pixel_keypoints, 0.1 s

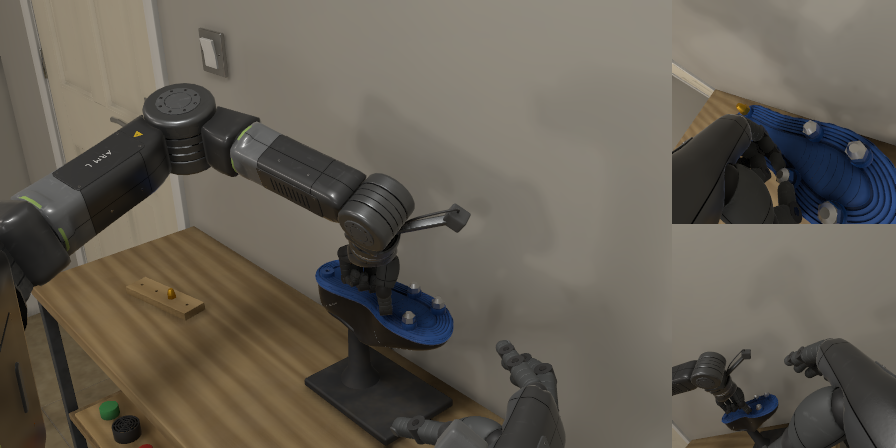R 107 145 687, -43 -15 89, 82 -47 31, 96, tips 15 -12 123, 21 106 124, 4 106 125, -13 107 122, -28 104 102. L 65 116 1110, 6 90 43, 9 42 -90, 4, tips 18 -32 105, 18 -59 107, 7 -44 72, -10 -40 64, -21 -40 57. Base. Camera 785, -6 -90 -43

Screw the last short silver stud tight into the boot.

R712829500568801500671694500 L543505501543625504548614499t501492497i501507497m500500497r500500497l500500499 B500500500
